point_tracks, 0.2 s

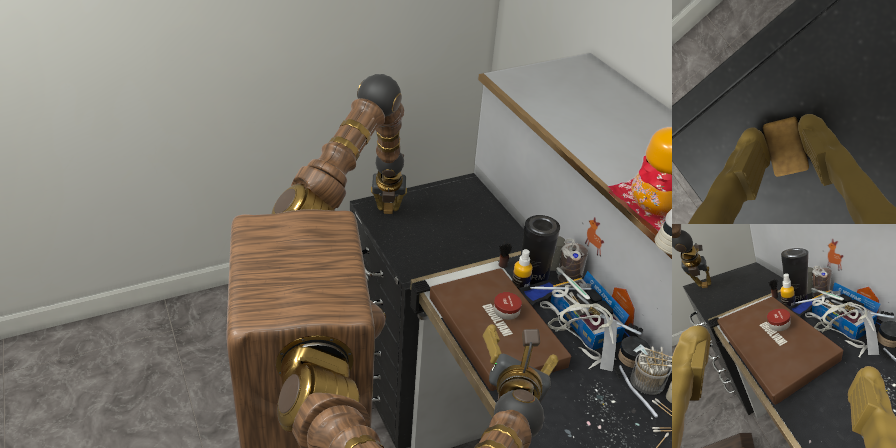R 317 215 1321, 23 -32 92, 90 44 -7, 100. L 145 -55 2115, 4 48 88, 100 4 -7, 24. Camera 1286, -2 -79 -62
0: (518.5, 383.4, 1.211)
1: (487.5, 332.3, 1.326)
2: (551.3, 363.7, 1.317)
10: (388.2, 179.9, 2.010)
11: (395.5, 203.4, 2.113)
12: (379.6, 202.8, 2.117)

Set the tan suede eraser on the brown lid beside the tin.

0: (518.4, 383.4, 1.211)
1: (487.4, 332.4, 1.326)
2: (551.2, 363.8, 1.317)
10: (388.9, 174.9, 1.991)
11: (393.8, 198.8, 2.095)
12: (382.6, 198.3, 2.097)
